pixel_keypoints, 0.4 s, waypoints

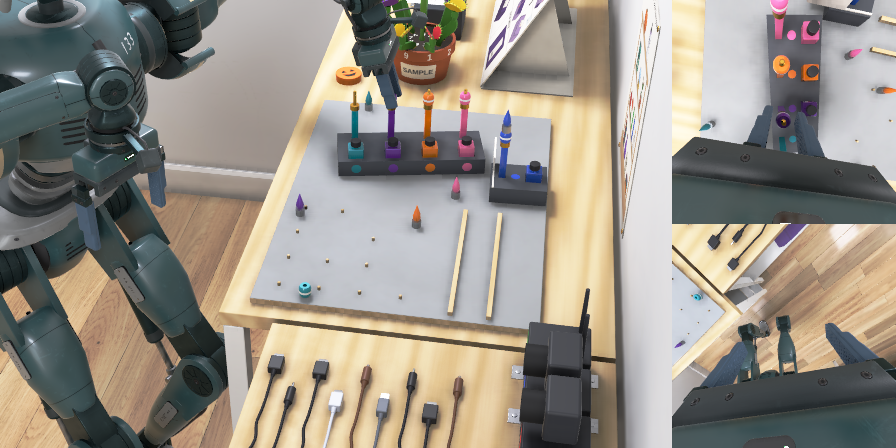R -281 -8 1497, 1 81 59, -60 48 -64, 110. L 105 -235 2061, 29 81 52, -23 58 -78, 32. Base. Camera 1967, -1 -81 -59

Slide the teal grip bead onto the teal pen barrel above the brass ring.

R280376500 L538207493553306492559283494 B500500500
